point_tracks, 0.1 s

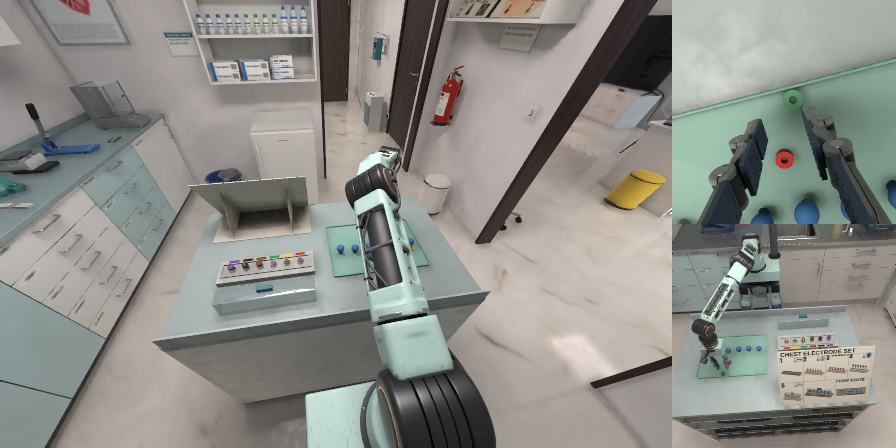R 178 -39 974, -1 68 73, 99 -11 11, 37. Base. Camera 1572, 0 -73 -68
0: (380.3, 192.5, 0.886)
1: (369.6, 214.7, 0.971)
2: (382.3, 213.3, 0.977)
base: (0.000, 0.000, 0.000)

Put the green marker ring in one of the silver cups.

0: (382.7, 192.8, 0.893)
1: (371.9, 214.6, 0.979)
2: (384.5, 213.3, 0.985)
